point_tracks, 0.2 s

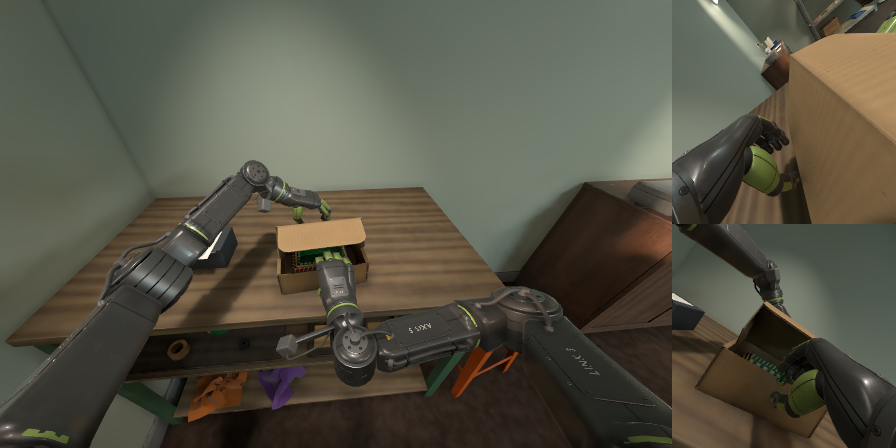R -32 123 542, -19 13 97, -9 -99 12, 32, tips 15 24 124, 21 70 126, 4 71 126, -13 71 122, -27 72 110. L -62 4 670, 20 73 66, -95 31 -5, 42, tips 15 -18 125, 21 -76 125, 4 -75 125, -12 -76 121, -27 -78 110. Base. Head 0 37. Camera 512, 0 -79 -61
0: (330.0, 279.5, 0.425)
1: (322.4, 284.9, 0.539)
2: (320.7, 263.1, 0.545)
3: (0.015, 0.024, 0.124)
4: (0.021, 0.070, 0.126)
5: (0.004, 0.071, 0.126)
6: (-0.013, 0.071, 0.122)
7: (-0.027, 0.072, 0.110)
10: (302.3, 191.6, 0.591)
11: (304.3, 227.6, 0.669)
12: (324.1, 221.3, 0.671)
13: (0.015, -0.018, 0.125)
14: (0.021, -0.076, 0.125)
15: (0.004, -0.075, 0.125)
16: (-0.012, -0.076, 0.121)
17: (-0.027, -0.078, 0.110)
base: (0.000, 0.000, 0.000)
head: (0.000, 0.650)

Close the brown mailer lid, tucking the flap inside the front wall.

0: (330.1, 279.5, 0.425)
1: (322.5, 284.8, 0.539)
2: (320.8, 263.2, 0.545)
3: (0.015, 0.023, 0.125)
4: (0.022, 0.070, 0.126)
5: (0.004, 0.070, 0.126)
6: (-0.012, 0.071, 0.122)
7: (-0.027, 0.073, 0.110)
10: (307.8, 188.6, 0.568)
11: (305.0, 226.6, 0.643)
12: (326.0, 221.5, 0.649)
13: (0.015, -0.019, 0.125)
14: (0.021, -0.075, 0.125)
